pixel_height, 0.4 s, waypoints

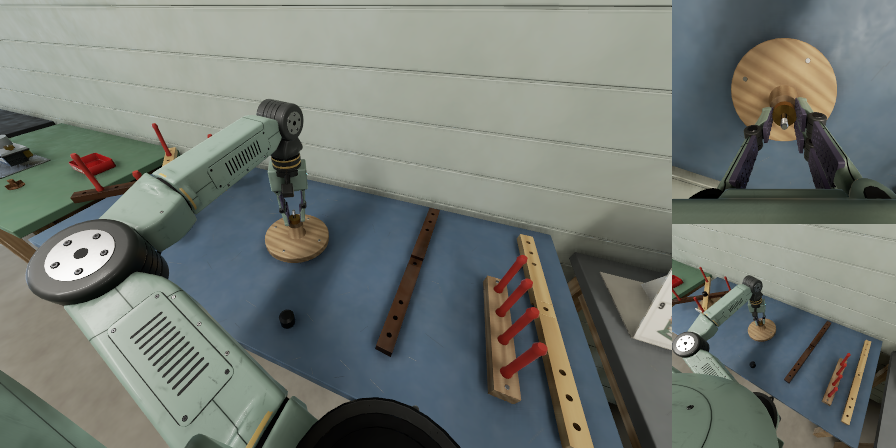R -110 415 495, 0 100 0, -99 0 -12, 27. Base. Head 23 42. Camera 503, 0 67 74, 100 0 0

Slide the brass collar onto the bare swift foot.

R294217079500500500495
